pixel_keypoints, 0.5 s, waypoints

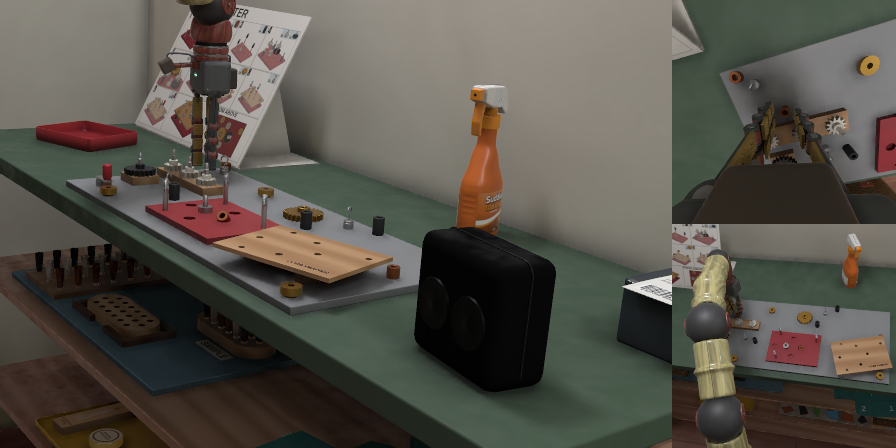R -236 -123 1838, -7 96 26, 40 26 -88, 31. Base. Camera 435, 7 -96 -26

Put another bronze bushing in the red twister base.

R374313501 B500500500
